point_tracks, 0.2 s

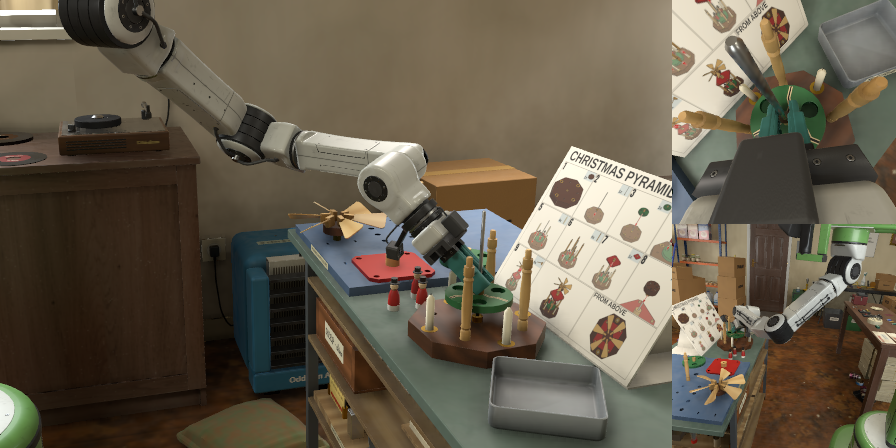R 233 92 1291, 67 73 -9, -41 27 -87, 15. Base. Camera 571, 1 -95 -30
0: (428.9, 225.7, 1.301)
1: (482.7, 276.9, 1.306)
2: (477.2, 284.2, 1.276)
base: (0.000, 0.000, 0.000)

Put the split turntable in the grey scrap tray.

0: (430.2, 199.3, 1.287)
1: (484.0, 251.8, 1.290)
2: (479.5, 257.4, 1.264)
